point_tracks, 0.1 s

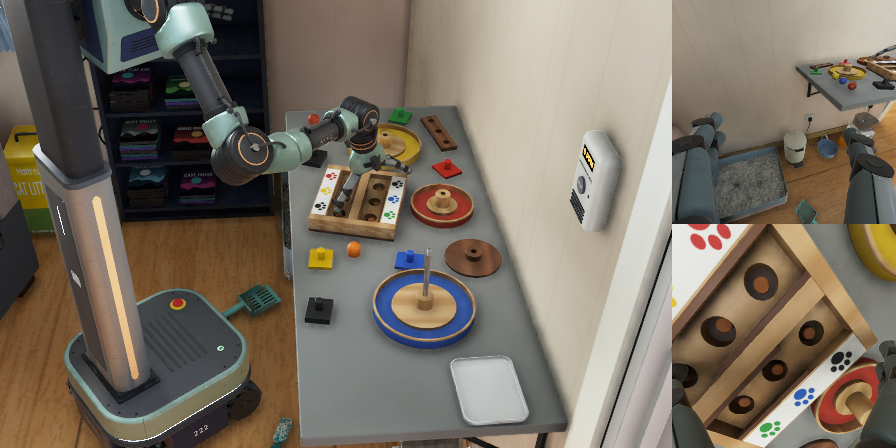R 87 -73 1966, 17 69 70, 80 -52 32, 126, tips 0 -102 125, 12 99 131, -12 100 130. L -336 -572 2416, 93 37 8, -21 67 -71, 126, tips 0 75 145, 12 -74 147, -12 -74 147. Base. Camera 1213, 0 -78 -63
0: (364.9, 153.9, 1.881)
1: (347.6, 207.8, 1.943)
2: (396.1, 176.6, 1.989)
3: (0.000, -0.102, 0.125)
4: (0.012, 0.099, 0.131)
5: (-0.012, 0.100, 0.130)
10: (179.9, 9.3, 2.406)
11: (211.0, 38.6, 2.364)
12: (226.4, 13.1, 2.468)
13: (0.000, 0.075, 0.145)
14: (0.012, -0.074, 0.147)
15: (-0.012, -0.074, 0.147)
base: (0.000, 0.000, 0.000)

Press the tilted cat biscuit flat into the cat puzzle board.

0: (364.7, 153.6, 1.880)
1: (347.9, 207.5, 1.943)
2: (396.4, 175.7, 1.988)
4: (0.012, 0.102, 0.128)
5: (-0.012, 0.102, 0.128)
10: (180.0, 9.4, 2.406)
11: (211.2, 38.6, 2.364)
12: (226.5, 13.0, 2.468)
